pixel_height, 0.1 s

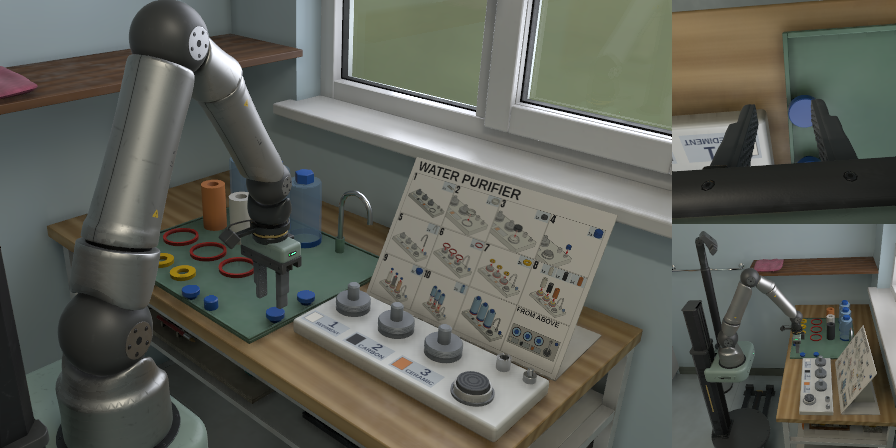R -106 683 1160, 0 100 0, -73 0 68, 44. Base. Camera 765, 1 42 91, 100 -2 0

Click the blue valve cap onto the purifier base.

R249287080500500500500 B500500500
